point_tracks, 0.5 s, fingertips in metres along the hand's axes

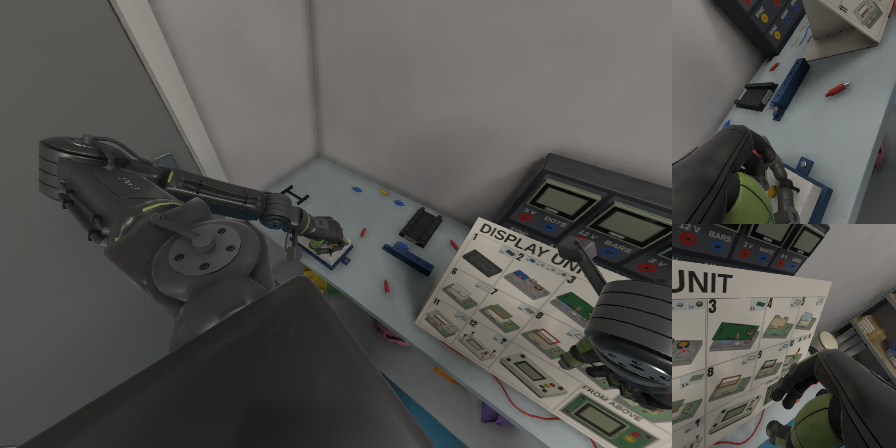R 368 210 341, 0 66 75, 100 5 -4, 19, tips 15 30 124, 24 64 125, 6 64 125, -10 41 66, -22 39 59. L -15 79 652, 6 62 78, -96 25 -12, 2, tips 18 -34 106, 19 -58 108, 6 -44 65, -10 -42 58, -22 -41 52. Base. Head 53 49. Camera 597, 0 -66 -75
0: (668.7, 341.8, 0.251)
1: (566.6, 361.7, 0.342)
2: (593.6, 363.8, 0.340)
3 thumb: (0.015, 0.030, 0.124)
4 index: (0.024, 0.064, 0.125)
5 middle: (0.006, 0.064, 0.125)
6 ring: (-0.010, 0.041, 0.066)
7 little: (-0.022, 0.039, 0.059)
10: (326.2, 224.8, 0.558)
11: (326.2, 251.4, 0.651)
12: (333.5, 249.4, 0.653)
13 thumb: (0.018, -0.034, 0.106)
14 index: (0.019, -0.058, 0.108)
15 middle: (0.006, -0.044, 0.065)
16 ring: (-0.010, -0.042, 0.058)
17 little: (-0.022, -0.041, 0.052)
base: (0.000, 0.000, 0.000)
head: (0.931, 0.849)

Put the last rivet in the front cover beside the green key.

0: (668.8, 341.7, 0.251)
1: (566.8, 361.6, 0.342)
2: (593.4, 363.7, 0.341)
4 index: (0.024, 0.064, 0.126)
6 ring: (-0.010, 0.040, 0.066)
7 little: (-0.021, 0.039, 0.059)
10: (326.2, 230.0, 0.572)
11: (326.4, 255.3, 0.664)
12: (333.1, 253.4, 0.667)
13 thumb: (0.018, -0.037, 0.105)
14 index: (0.019, -0.054, 0.106)
15 middle: (0.006, -0.044, 0.066)
17 little: (-0.021, -0.041, 0.053)
head: (0.929, 0.848)
